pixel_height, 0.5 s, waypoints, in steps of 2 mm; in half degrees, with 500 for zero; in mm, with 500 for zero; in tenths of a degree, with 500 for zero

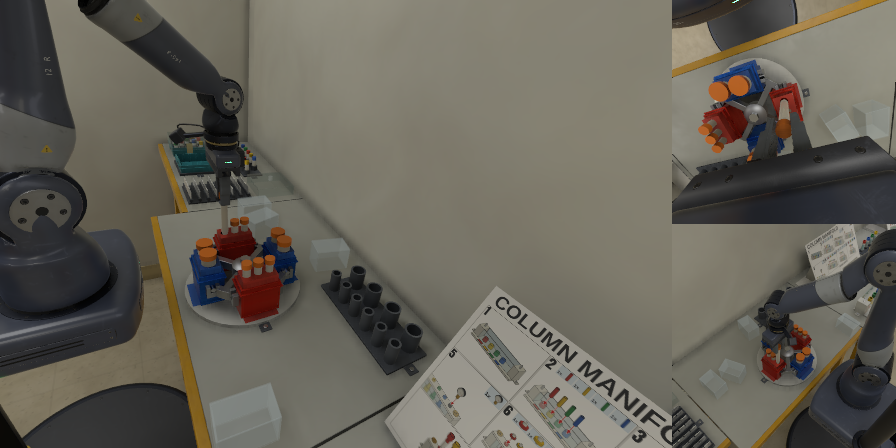R -208 359 678, 0 100 0, -51 0 86, 20. Base. Camera 1363, 7 50 86, 99 -15 0

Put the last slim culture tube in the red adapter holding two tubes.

R223221468501500501494 B500500500
